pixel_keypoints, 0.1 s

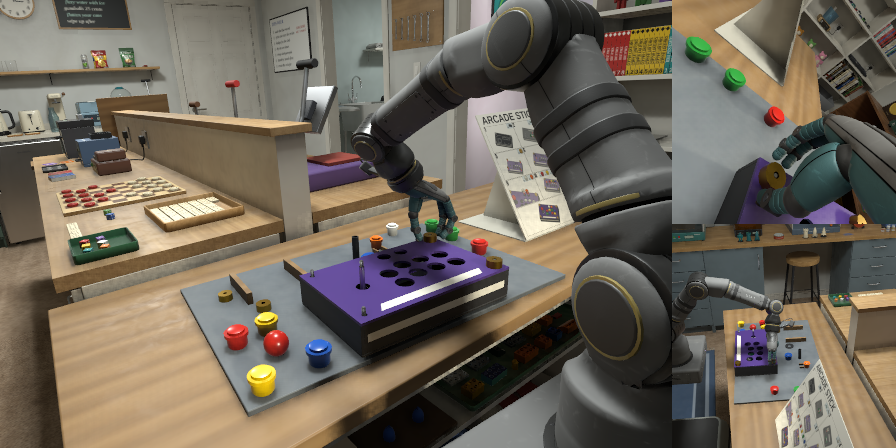R 175 17 798, 7 95 31, 96 -15 23, 32, tips 12 17 105, 20 61 105, 5 62 105. Base. Camera 358, -6 -95 -31

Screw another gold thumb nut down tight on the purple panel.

R593418499582516497603509502t501501500i501500500m500499499 B500500500
